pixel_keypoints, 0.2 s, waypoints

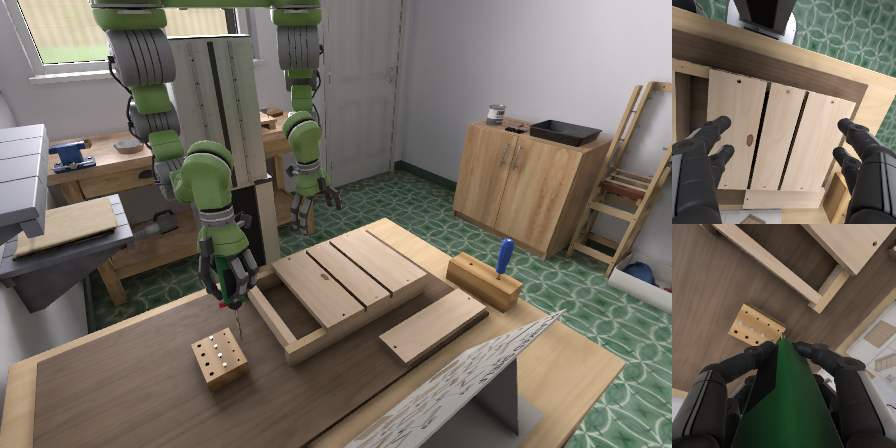R -211 135 701, 6 93 37, 94 7 -34, 19, tips 20 -16 144, 18 18 146, -18 16 145, -18 -17 145. L -51 -22 974, 12 79 60, 67 -51 54, 119, tips 19 68 147, 18 -67 147, -18 -67 146, -18 68 146. Base. Camera 700, -1 -86 -52

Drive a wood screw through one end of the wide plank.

R372549445379623461389627468t498536476i500447456m500449458r500551459 L474432500497470498464505502i500500500m500500500r500500500 B500500500
